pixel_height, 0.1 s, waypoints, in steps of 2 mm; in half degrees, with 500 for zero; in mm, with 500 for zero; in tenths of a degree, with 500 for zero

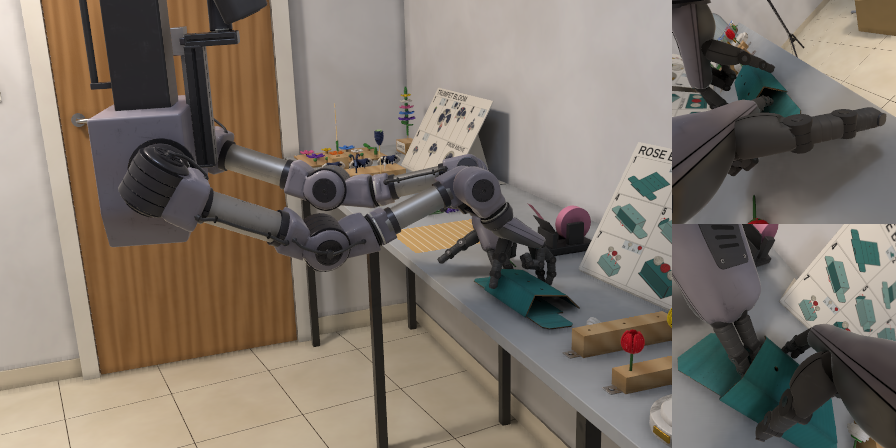R 335 583 1505, -3 99 -14, 95 7 30, 96, tips 15 -13 123, 26 102 125, 5 106 125, -11 40 67, -27 37 60. L 301 619 1640, 7 99 13, -24 -11 96, 96, tips 111 -8 76, 31 -145 95, 5 -156 99, -11 -38 59, -27 -36 54. Base. Camera 1419, -2 28 96, 100 6 0

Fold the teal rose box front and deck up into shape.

R515283415499500503491t500500500i499490502m500500500r501500501l500500500 L488276398507498503500t500500500i499510510m500496495r500500500l500500500 B500500500
